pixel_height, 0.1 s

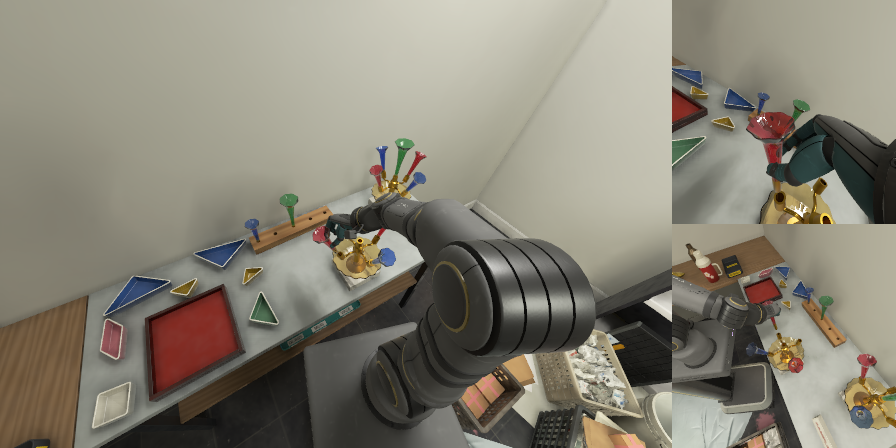R -1 524 387, -32 92 -21, -53 1 85, 6, tips 13 26 104, 13 53 105, 5 37 55. Camera 769, 2 76 65, 100 -3 0

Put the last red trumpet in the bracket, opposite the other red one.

R330240244500500500494t501504499i500496499m500500501
